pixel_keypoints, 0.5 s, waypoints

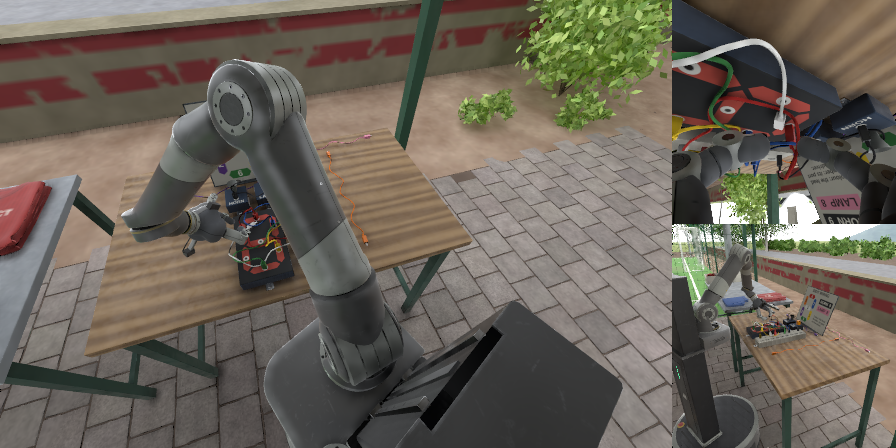R -312 5 829, 31 5 95, -78 -56 28, 25, tips 0 -26 158, 30 124 157, 0 23 160, -30 125 157. Base. Head -41 53. Camera 1558, 0 -60 -80

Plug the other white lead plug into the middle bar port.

R373501510406507510399498507t500500500i500500500m500501500r500501500 B500500500
